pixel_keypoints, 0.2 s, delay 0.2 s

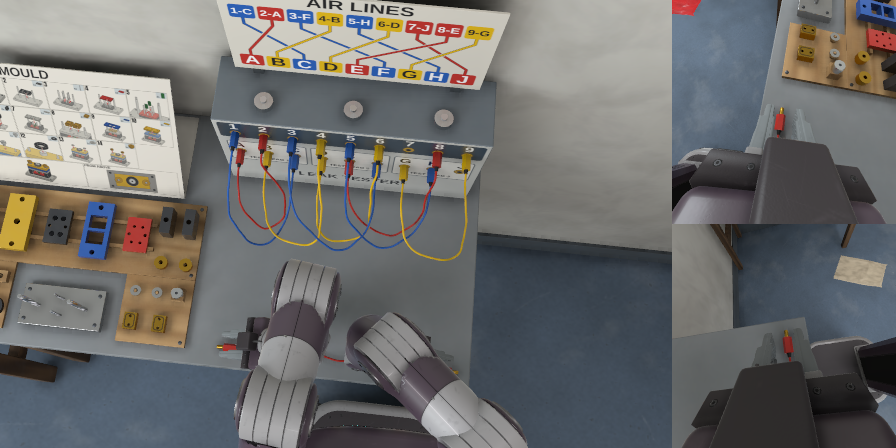R 209 279 1397, 72 26 64, -10 95 -28, 27. L -208 236 1410, -72 12 68, 11 -95 28, 27. Base. Camera 1487, 0 -28 -96

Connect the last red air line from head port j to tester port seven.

R566699505607695504605731504 L434679504 B500500500
